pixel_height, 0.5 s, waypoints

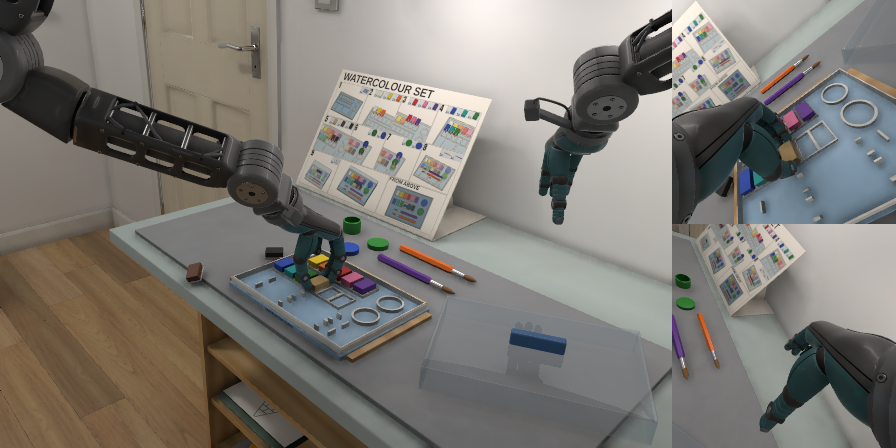R 338 328 840, 0 100 -1, 19 1 98, 96, tips 15 -12 123, 21 106 124, 4 106 125, -13 107 122. L -17 471 844, -1 100 1, -75 0 -66, 27, tips 15 -25 124, 24 -68 125, 6 -67 125, -10 -43 56. Base. Camera 507, 1 41 91, 100 -3 0

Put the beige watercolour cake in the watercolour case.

R552201179 L314274042500500500508t500504500i500497500m500496500r500500500 B500500500
